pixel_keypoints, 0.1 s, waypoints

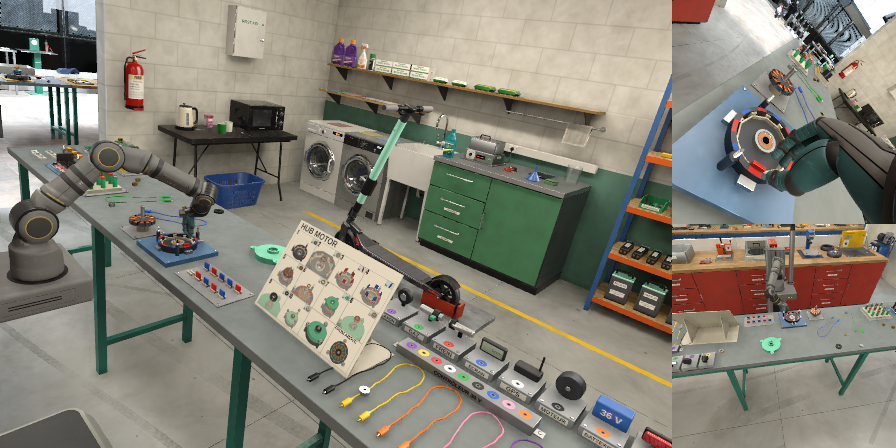R -524 33 1670, -17 91 37, -56 -40 72, 13, tips 13 26 104, 20 52 106, 5 52 105. Base. Camera 773, 15 -93 -34

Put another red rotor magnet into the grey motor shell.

R367472466364523464367518469t500500500i500500499m501500500 B500500500
